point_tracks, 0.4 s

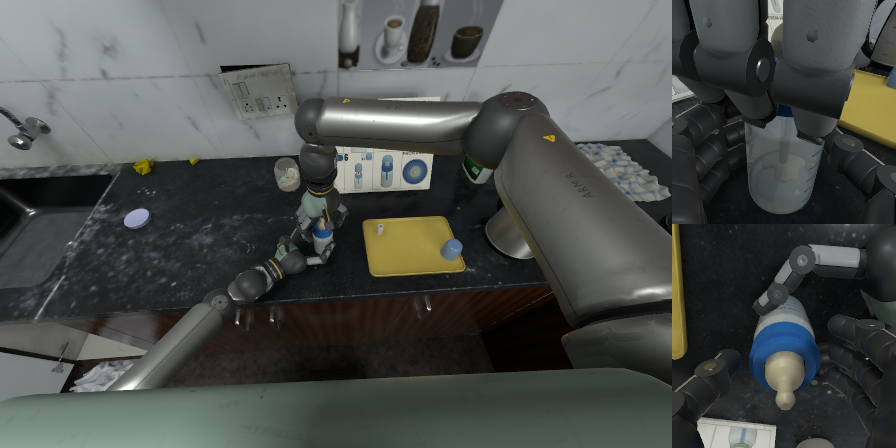R -36 8 685, -1 60 80, -95 25 -20, 68, tips 0 -44 145, 23 41 146, 0 42 146, -23 41 146. L -40 40 731, 74 -49 46, 67 61 -43, 50, tips 0 35 144, 23 -32 146, 0 -33 146, -23 -33 146. Base. Head -2 54. Camera 672, 0 -59 -81
0: (320.0, 195.7, 0.589)
1: (337.0, 221.8, 0.693)
2: (306.0, 230.0, 0.676)
3: (0.000, -0.044, 0.145)
4: (0.023, 0.041, 0.146)
5: (0.000, 0.042, 0.146)
6: (-0.023, 0.041, 0.146)
10: (286.9, 259.6, 0.675)
11: (329.2, 244.5, 0.715)
12: (313.6, 229.3, 0.746)
13: (0.000, 0.035, 0.144)
14: (0.023, -0.032, 0.146)
15: (0.000, -0.033, 0.146)
16: (-0.023, -0.033, 0.146)
base: (0.000, 0.000, 0.000)
head: (-0.039, 0.938)

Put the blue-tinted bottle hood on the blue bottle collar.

0: (320.0, 195.7, 0.588)
1: (336.4, 222.0, 0.693)
2: (306.6, 229.9, 0.676)
3: (0.000, -0.042, 0.145)
4: (0.023, 0.040, 0.146)
5: (0.000, 0.041, 0.147)
10: (286.9, 259.5, 0.675)
11: (327.5, 242.8, 0.719)
12: (315.2, 230.8, 0.743)
13: (0.000, 0.008, 0.137)
14: (0.023, -0.017, 0.143)
15: (0.000, -0.017, 0.142)
16: (-0.023, -0.019, 0.143)
